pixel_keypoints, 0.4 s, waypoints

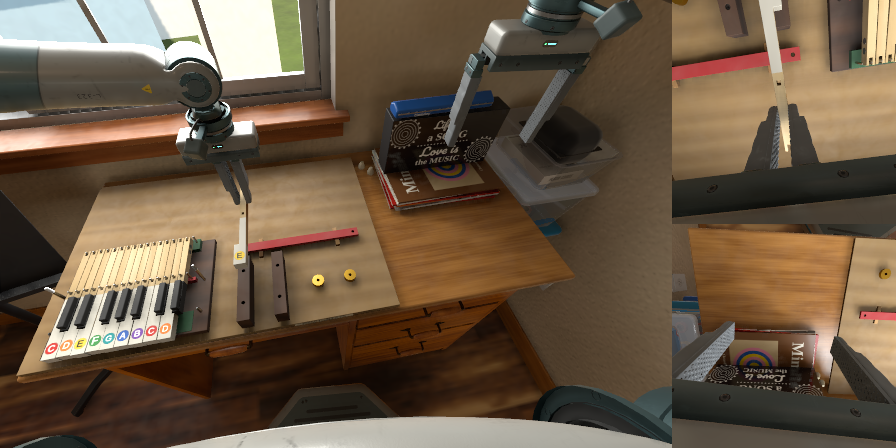R 269 -155 489, 0 61 79, -100 6 -5, 128. L -205 -60 612, 1 60 80, -98 15 -10, 12. Base. Camera 576, 0 -61 -79

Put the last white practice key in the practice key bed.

R689257500 L327442398350507414363504413 B500500500
